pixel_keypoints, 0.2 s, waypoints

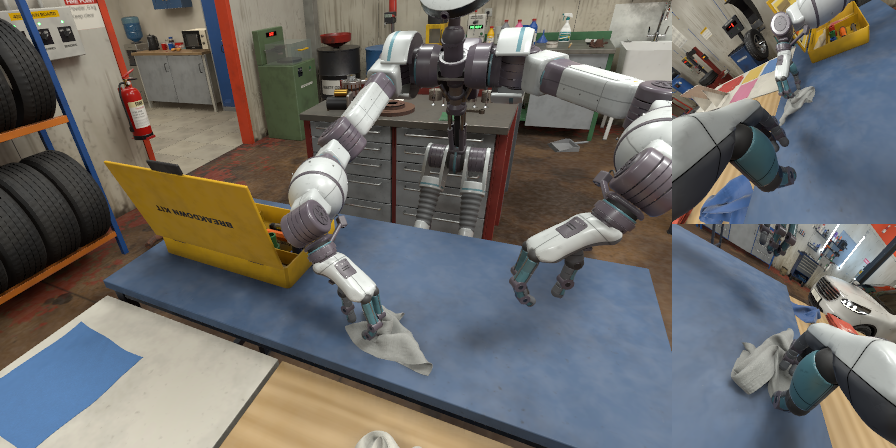R 55 218 880, 13 88 47, 66 28 -70, 40, tips 21 28 153, 29 88 154, 6 88 154. L 389 125 743, 6 86 51, 100 -9 3, 40, tips 21 -28 153, 30 -88 155, 6 -88 154. Base. Camera 668, -7 -86 -51

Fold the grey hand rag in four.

R518585503514639506534659501t500499500i500500500m500500500 L718517500720595500686599500t500500500i500500500m500501500 B500500500
